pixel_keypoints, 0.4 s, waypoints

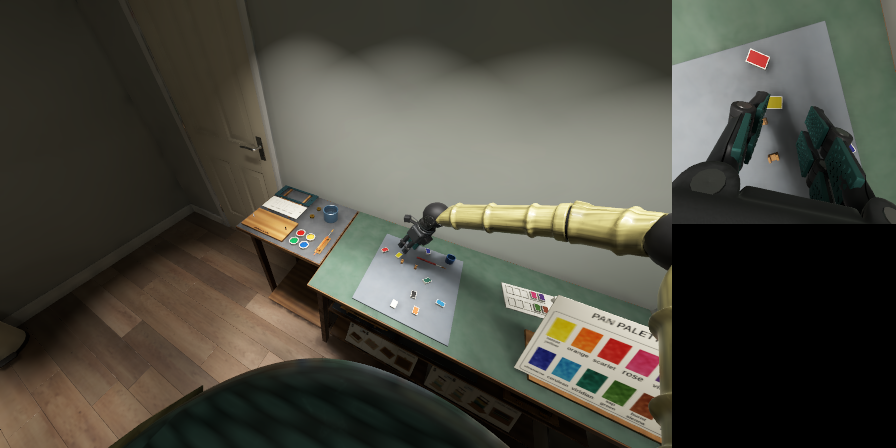R 310 91 957, -14 53 84, 89 -31 34, 42. Camera 824, 0 -72 -69

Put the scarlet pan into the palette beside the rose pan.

R559505556543528554555521549
